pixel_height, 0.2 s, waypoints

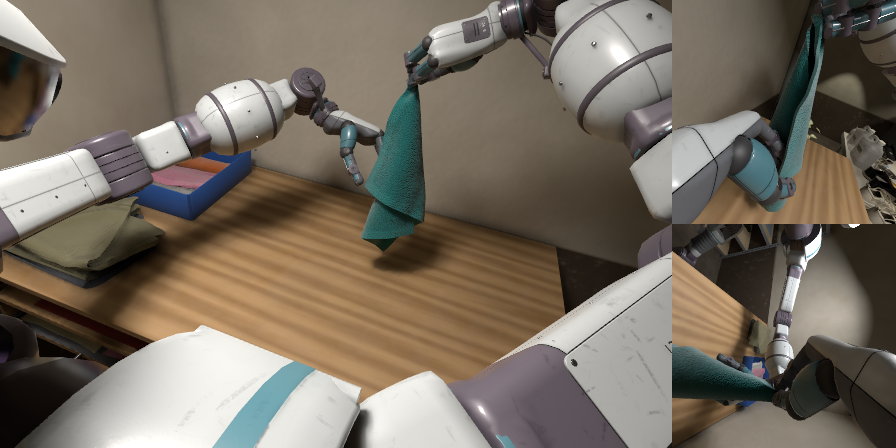R 175 199 780, -32 63 71, -91 -1 -41, 0, tips 27 49 153, 30 68 156, 7 55 152. L 109 423 773, 17 64 -75, -97 0 -23, 24, tips 22 -35 154, 30 -79 155, 6 -80 155. Base. Camera 683, 5 58 81, 100 -9 0

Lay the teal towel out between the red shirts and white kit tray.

R417074484500504500500t499532485i498472487m500494496 L367177257500500500493t500497499i500502500m500502499 B500500500
